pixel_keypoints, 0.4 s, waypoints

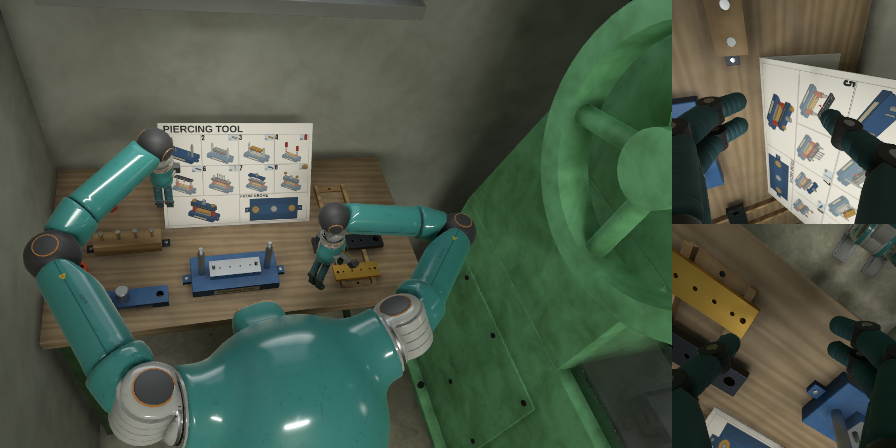R -17 126 1347, -5 60 80, -62 61 -49, 74, tips 0 -46 146, 12 45 147, -12 45 146. L -429 -94 1285, -21 30 93, -9 -95 29, 61, tips 0 40 146, 12 -39 147, -12 -39 147. Base. Camera 1216, 18 -62 -77

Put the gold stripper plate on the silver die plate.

R514518529517534530512578526t500500500i500500500m500501500 L325414500331419501330467499t500501500i500500500m500500500 B500500500
